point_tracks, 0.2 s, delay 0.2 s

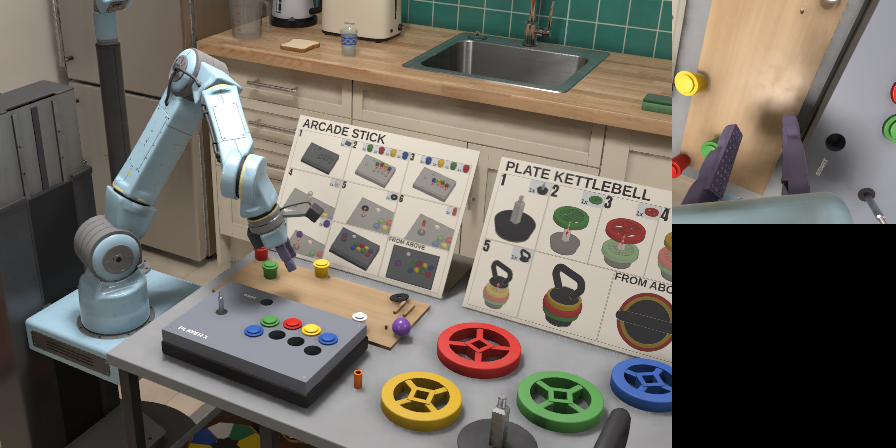R -86 73 1669, 40 81 42, 5 44 -90, 41. Camera 912, 1 -90 -44
0: (260.9, 209.6, 1.619)
1: (289.0, 254.5, 1.697)
2: (289.1, 270.2, 1.642)

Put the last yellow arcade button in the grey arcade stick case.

0: (280.2, 199.9, 1.702)
1: (305.6, 242.7, 1.781)
2: (307.1, 257.3, 1.726)
